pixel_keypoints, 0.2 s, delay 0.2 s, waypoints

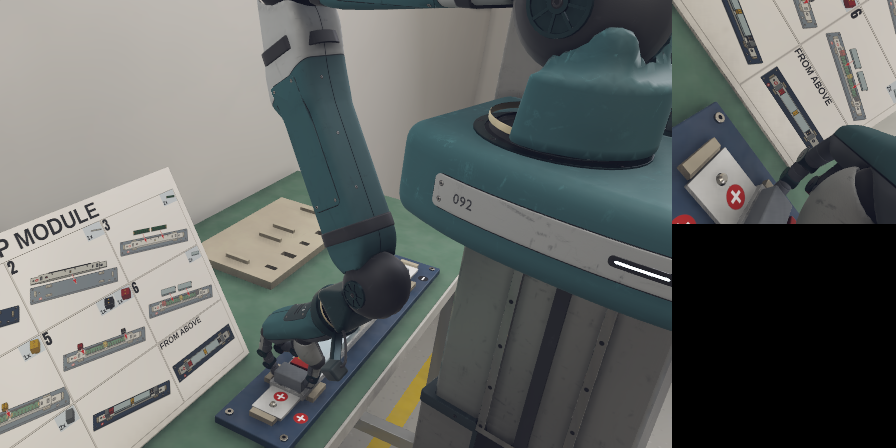R -59 202 877, 1 77 63, -87 -30 38, 23, tips 17 21 124, 20 73 126, 6 45 63. Base. Camera 606, 9 -90 -43

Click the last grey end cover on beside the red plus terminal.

R450626496465722500446711494t503534488i500465487m500500500 B501500500
